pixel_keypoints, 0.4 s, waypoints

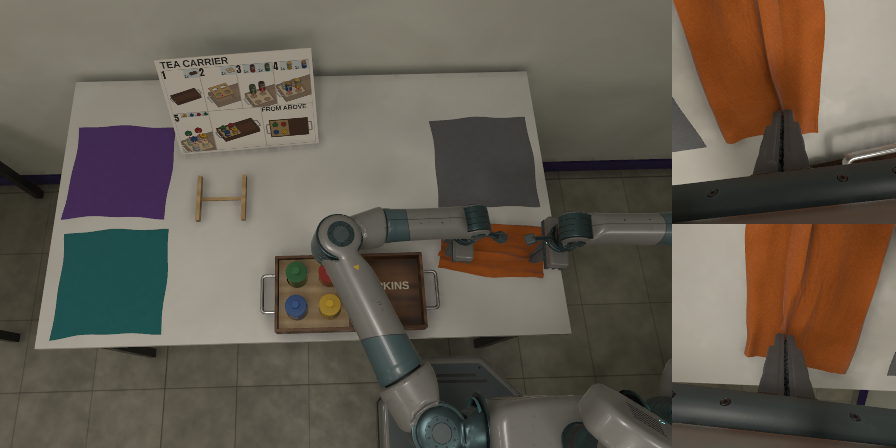R 560 95 1441, 0 32 95, 7 -94 32, 2. L 324 77 1448, 0 32 95, -7 95 -32, 2. Base. Camera 1417, 0 -32 -95

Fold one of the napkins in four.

R712533502696558501695543503 L622523502613547502613536502 B500500500
